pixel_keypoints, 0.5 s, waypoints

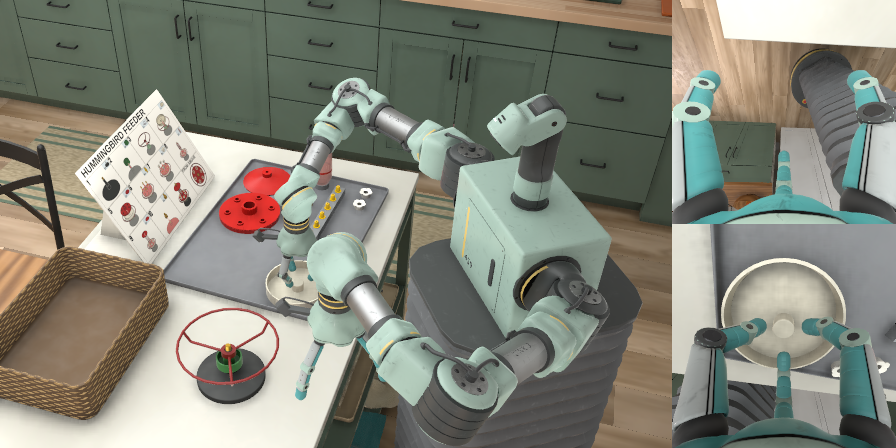R -93 123 1936, -1 78 62, 56 -51 65, 47, tips 0 -31 147, 27 16 146, -28 16 146. L 0 239 1358, -1 78 63, -28 -60 75, 142, tips 0 82 147, 71 -41 147, -71 -41 147. Base. Camera 1362, 1 -78 -63

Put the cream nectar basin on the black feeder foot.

R460529509454596510468575507t500500500i499500500m500501500 L500634500487658500513763500 B500500500
